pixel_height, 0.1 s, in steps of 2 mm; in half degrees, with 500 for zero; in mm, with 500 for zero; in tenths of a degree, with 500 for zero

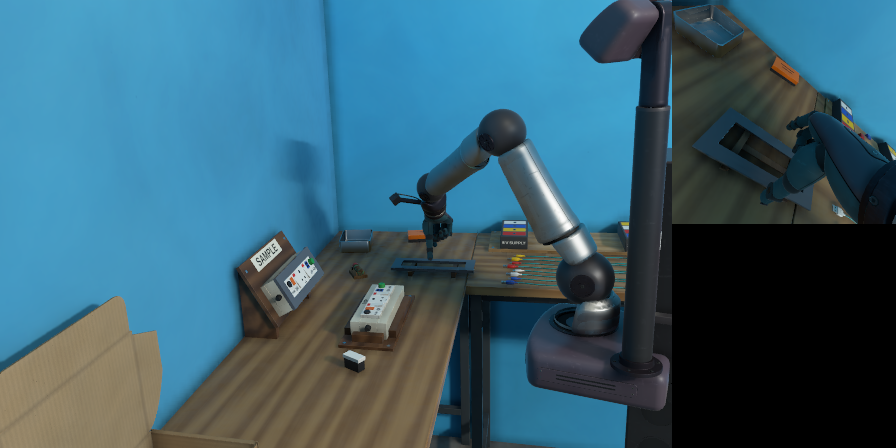R 235 600 1761, 0 100 -1, 25 1 97, 72, tips 15 -12 123, 16 105 124, 7 44 74, -10 41 66, -22 39 59. Base. Camera 1465, -2 28 96, 100 7 0

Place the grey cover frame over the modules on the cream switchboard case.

R432250431500501500501t500500500i500500500m500500500r500500500l500500500 B500500500
